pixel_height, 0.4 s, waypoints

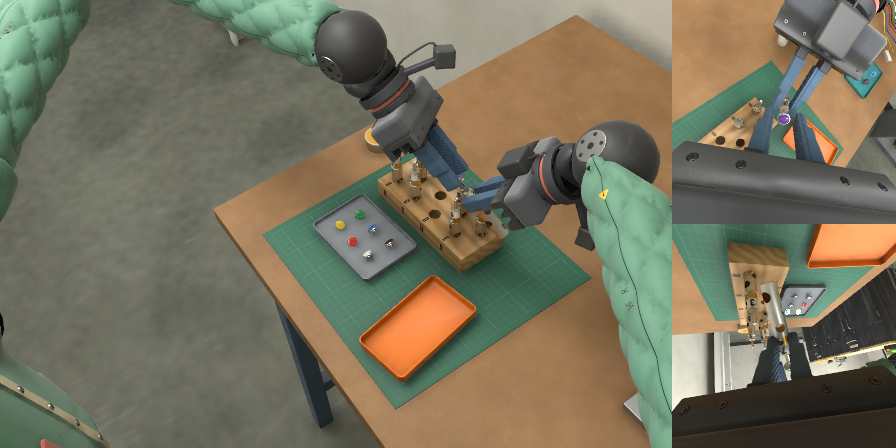R 104 723 616, -63 67 40, -53 0 -85, 13. L 76 691 635, 57 74 -36, -35 -18 -92, 26. Camera 869, -9 77 63, 99 11 0

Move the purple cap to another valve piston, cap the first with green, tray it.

R476196147500500500487 L453174174500500500474
